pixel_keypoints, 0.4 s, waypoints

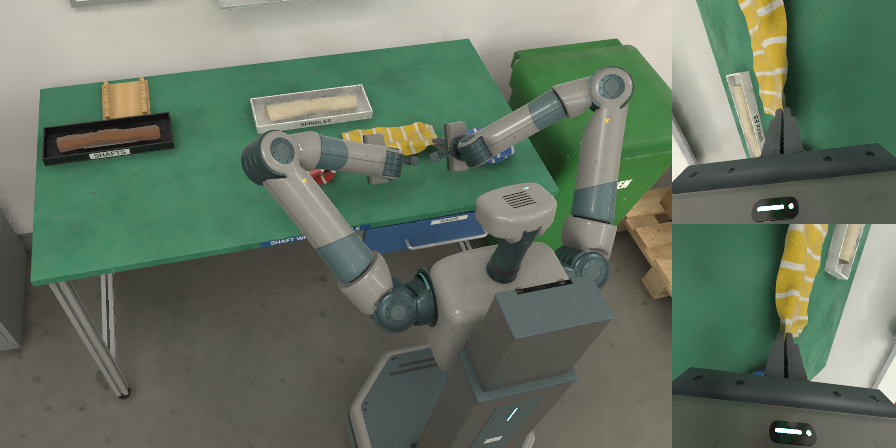R 297 -237 1818, -21 -20 96, -12 -97 -22, 3. L 76 -199 1776, -21 -19 96, 12 97 22, 2. Base. Camera 2195, 5 -60 -80

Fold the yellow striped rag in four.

R619400498602402498602395499 L539420497529420498528412499 B500501500
